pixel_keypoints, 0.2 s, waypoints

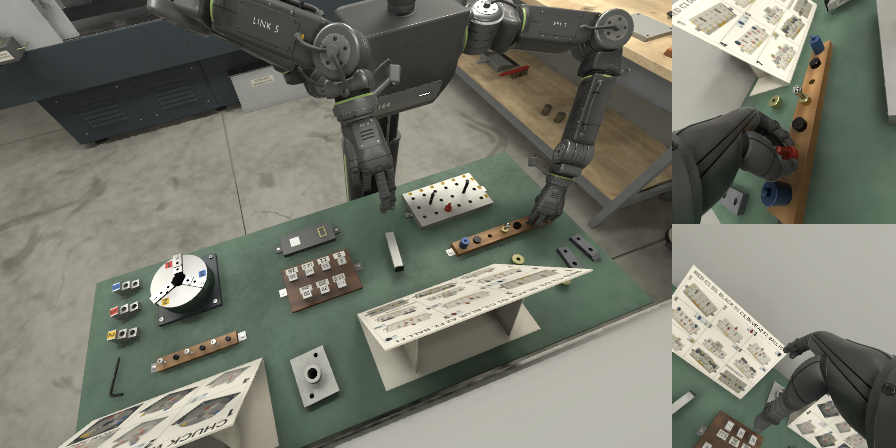R 67 -67 508, 8 55 83, 32 77 -55, 81, tips 13 -11 103, 20 89 104, 5 90 105, -8 33 56, -18 32 51. L 586 -16 893, 8 56 83, 44 -76 47, 15, tips 13 -25 104, 20 -52 106, 5 -54 105, -8 -34 52, -17 -33 47. Base. Camera 815, -8 -56 -83

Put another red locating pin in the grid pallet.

R540353500527411500550472500t500500500i500500500m500500500r500500500l500500500 L721428446699468448698475456t501488496i499507498m500506498r500500497l500500498 B500500500
